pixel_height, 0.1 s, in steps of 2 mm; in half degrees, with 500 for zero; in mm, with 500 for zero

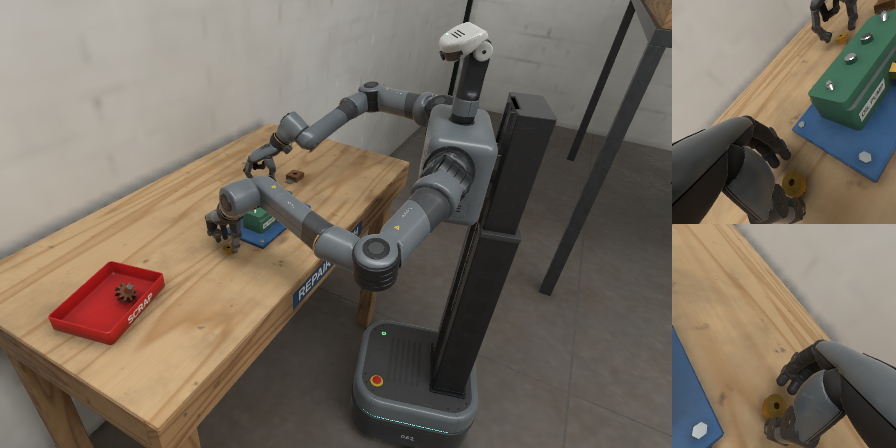R -204 720 1299, 1 100 0, -100 1 5, 40, tips 17 19 124, 26 75 124, 6 75 125, -13 41 66. L -243 719 946, 1 100 0, 67 -1 -75, 48, tips 17 -14 124, 26 -78 125, 6 -79 124, -13 -40 66. Camera 1634, 4 56 83, 100 -7 0

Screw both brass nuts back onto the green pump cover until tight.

R260182452500500500493t500504500i500496500m500495500r500500500 L227244453500500500492t500496500i500505500m500504500r500500500
